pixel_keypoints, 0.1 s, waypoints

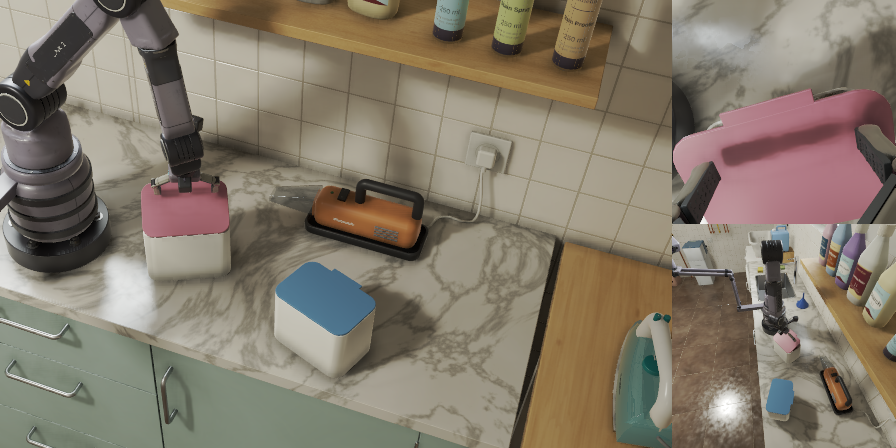R -279 -63 1618, -12 34 93, 99 -5 15, 92. Camera 1248, 6 -73 -68

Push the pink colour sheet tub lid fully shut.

R349416521321459519381454519
